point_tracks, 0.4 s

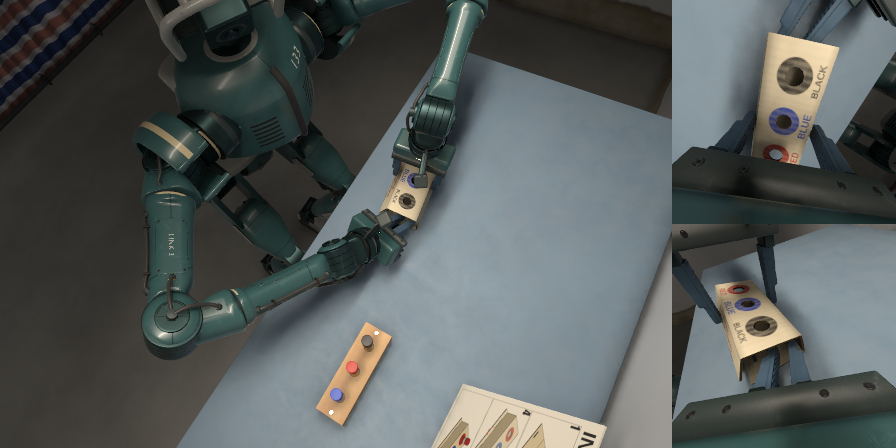R 147 -7 978, 70 -35 63, 67 61 -41, 14. L 170 -101 986, 1 39 92, -91 -38 17, 76. Base. Camera 907, -12 -43 -89
0: (367.6, 240.6, 0.902)
1: (398.9, 214.7, 0.985)
2: (410.8, 224.6, 0.971)
10: (424.4, 144.8, 0.875)
11: (393.8, 167.5, 0.994)
12: (436.3, 183.9, 0.977)
base: (0.000, 0.000, 0.000)

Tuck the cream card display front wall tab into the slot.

0: (367.9, 244.1, 0.916)
1: (397.0, 219.9, 1.004)
2: (408.8, 229.7, 0.990)
10: (418.3, 146.8, 0.890)
11: (398.1, 173.4, 1.009)
12: (434.7, 185.0, 0.985)
